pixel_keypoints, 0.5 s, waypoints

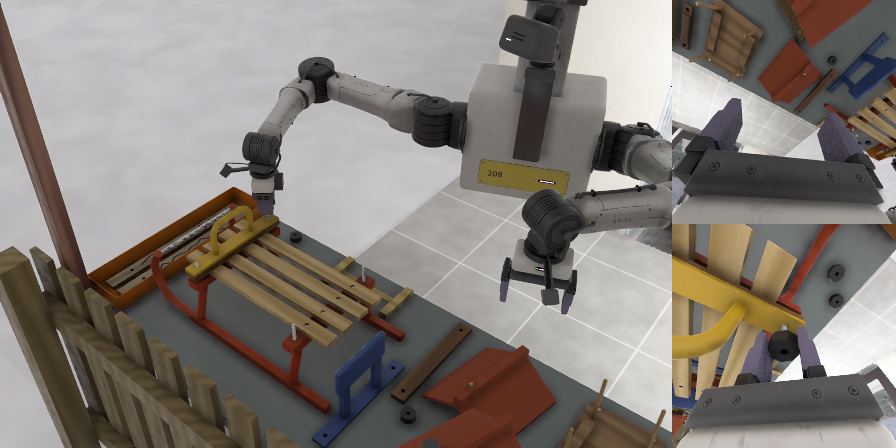R -180 -48 1804, 2 79 61, 3 -61 79, 32. L 350 127 1227, 2 79 62, -95 -18 25, 94. Base. Camera 1298, -2 -79 -62

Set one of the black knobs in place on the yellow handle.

R427423507430488509431473505 L708528500 B500500500
